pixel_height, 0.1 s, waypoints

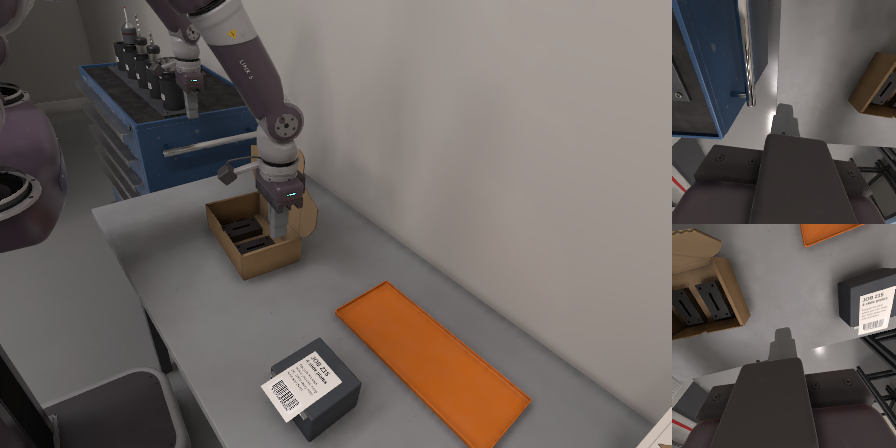R -67 458 595, 0 100 0, 54 0 -84, 0. L -377 451 1106, -2 100 -2, 56 -1 -83, 0. Base. Camera 683, 6 59 81, 100 -9 0

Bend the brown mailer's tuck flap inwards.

R278229223500501500500 L193112238500500500500 B500501499
